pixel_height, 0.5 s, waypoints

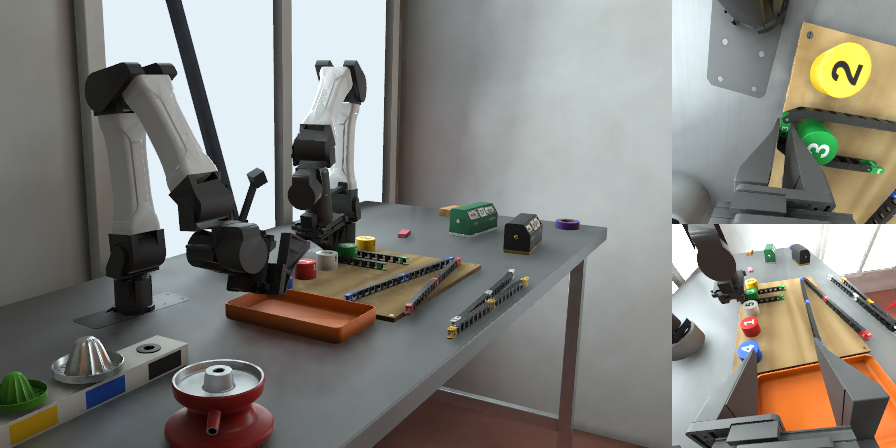R -80 283 1186, 60 36 71, 79 -13 -60, 75. L -1 374 1513, 9 98 15, 85 0 -52, 12. Camera 388, 0 20 98, 100 -1 0

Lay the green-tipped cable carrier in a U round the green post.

R287243105 L332249014500500500504
